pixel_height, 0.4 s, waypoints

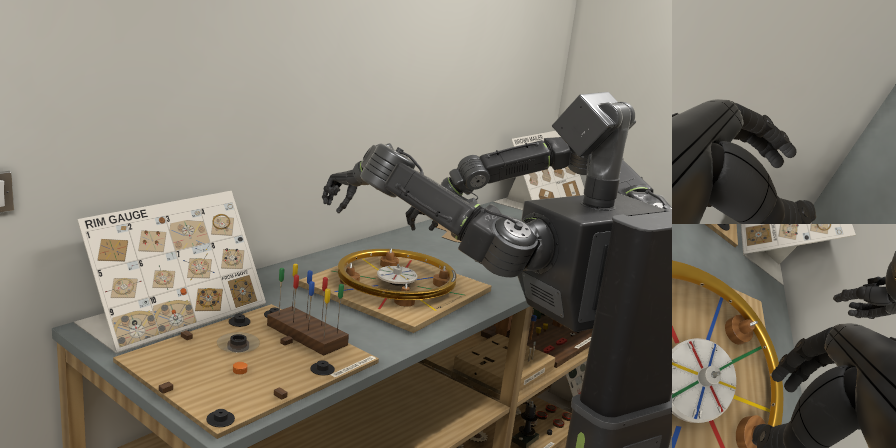R 272 602 1872, -9 95 29, -99 -7 -8, 37, tips 12 15 104, 20 64 105, 5 64 105, -8 34 55, -18 33 50. L 31 567 1901, -41 91 -10, 62 19 -76, 37, tips 12 -15 105, 20 -64 106, 5 -64 105, -8 -34 55, -18 -33 50. Base. Camera 787, 2 31 95, 100 -7 0

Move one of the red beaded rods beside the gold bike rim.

R421225185500500500506t500490501i497512501m499484489r500500500l500500500 L333204221500500500500t500500500i500500500m500500500r500500500l500500500 B500500500
